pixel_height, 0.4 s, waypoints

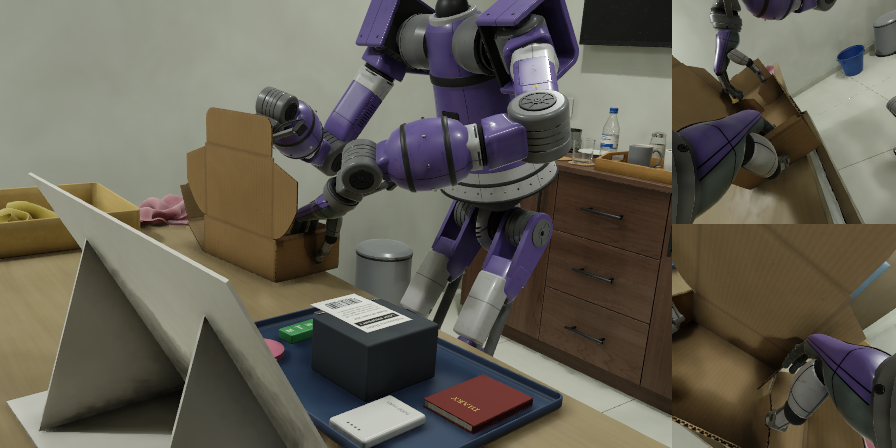R -181 330 1394, 2 100 1, -76 2 -65, 69, tips 15 6 124, 21 90 125, 4 89 125, -12 90 121. L -15 386 1235, -3 100 2, 68 3 -73, 3, tips 16 -52 119, 21 -70 124, 4 -71 123, -12 -71 121. Base. Camera 417, 1 25 97, 100 -4 0

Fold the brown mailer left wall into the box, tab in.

R239207083501500499499t500500500i500498501m500500500r500500500 L319257034506500505497t504475485i500521493m501508498r500504499 B500500500
